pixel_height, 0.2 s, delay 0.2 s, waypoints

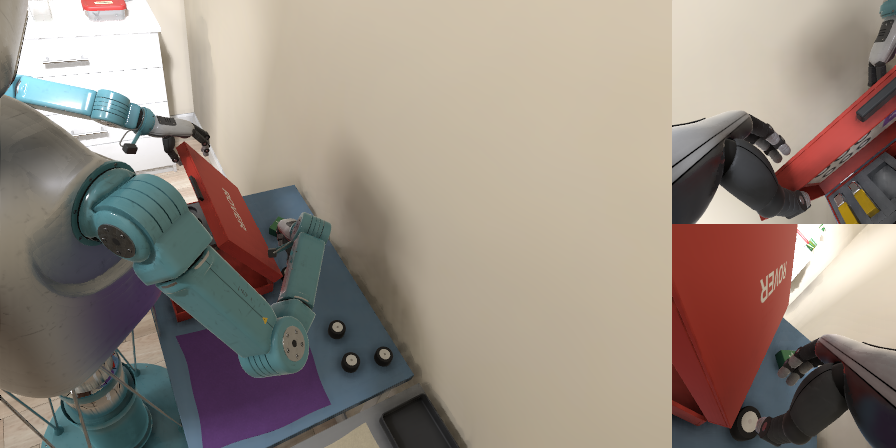R 9 877 716, 1 100 1, -33 -1 94, 54, tips 16 12 124, 21 81 125, 4 81 125. L -258 740 889, 27 95 14, -84 31 -44, 50, tips 15 -15 124, 21 -80 125, 4 -79 125. Base. Camera 986, 12 72 68, 99 -16 0

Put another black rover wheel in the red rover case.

R288261070499500500499t500500500i500500500m500500500 L191155246500499500499t501499500i500501500m500500500 B500500500
